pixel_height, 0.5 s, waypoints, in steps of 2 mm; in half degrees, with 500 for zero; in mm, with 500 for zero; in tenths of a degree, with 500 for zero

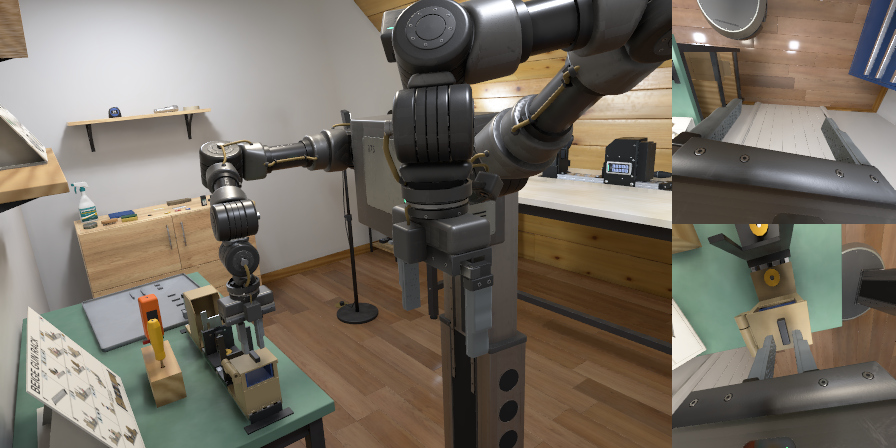R -231 512 913, 0 100 1, 85 0 53, 24. L 92 246 462, 0 100 0, 39 0 -92, 110. Base. Camera 1527, -2 27 96, 100 9 0

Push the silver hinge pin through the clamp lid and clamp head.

R243322528500500500506 L439317641 B500500500
